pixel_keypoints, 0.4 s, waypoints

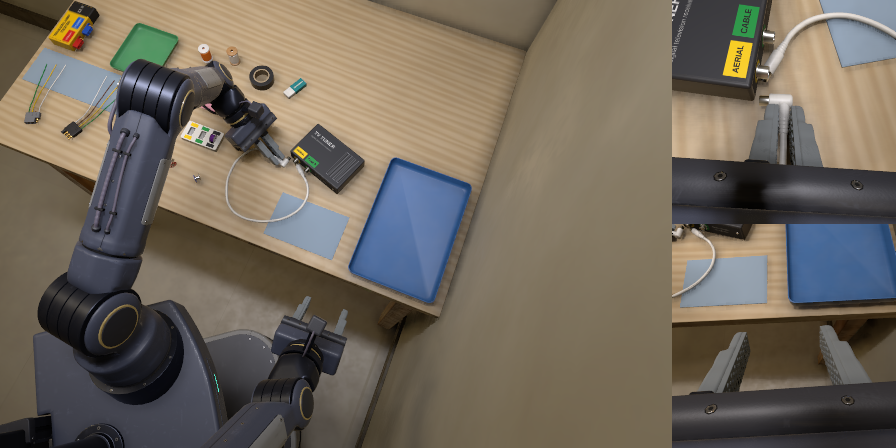R -21 158 834, 24 -42 88, 94 32 -10, 60. L -142 -159 1098, 54 63 56, -62 75 -24, 9. Camera 1792, 0 -31 -95

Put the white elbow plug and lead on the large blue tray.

R468693500 L371333336410400350416389349
